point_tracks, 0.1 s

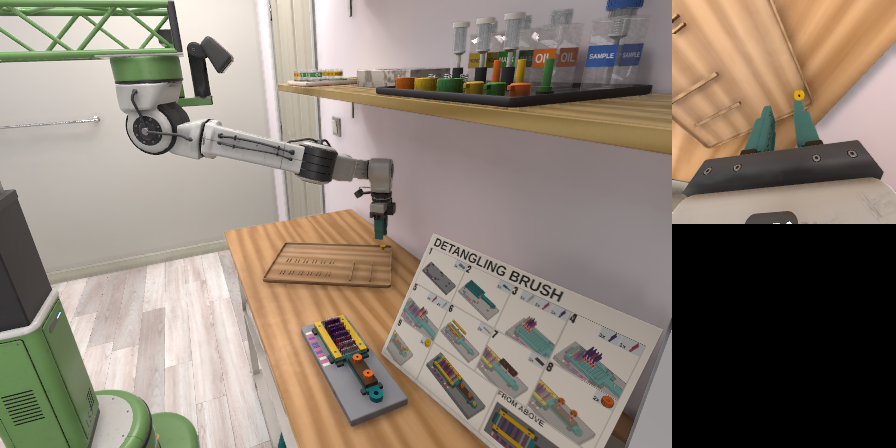R 155 33 1312, 3 92 39, 42 -36 83, 29. Base. Camera 620, -4 -92 -38
0: (380.3, 199.7, 1.266)
1: (377.6, 235.4, 1.292)
2: (382.2, 229.9, 1.332)
base: (0.000, 0.000, 0.000)

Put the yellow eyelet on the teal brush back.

0: (381.8, 202.9, 1.293)
1: (379.9, 237.9, 1.318)
2: (383.4, 232.4, 1.360)
